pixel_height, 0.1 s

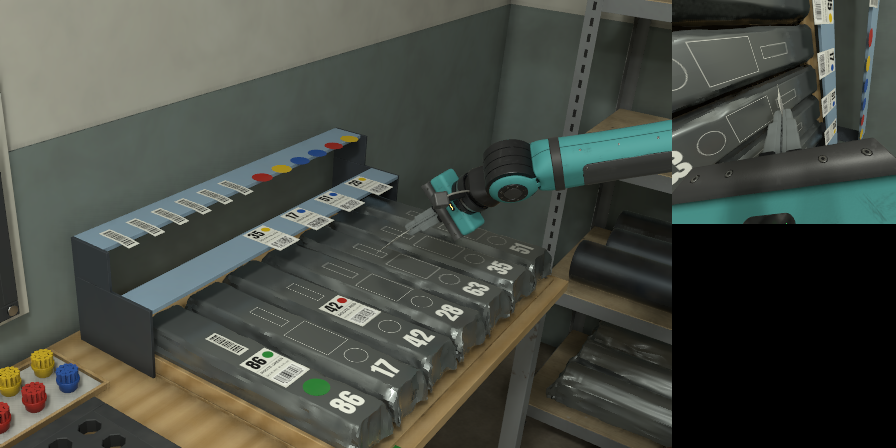R 175 622 1306, -60 68 42, -56 -73 39, 0. Camera 782, 2 43 90, 100 -5 0

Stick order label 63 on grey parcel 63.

R423234139500501498499
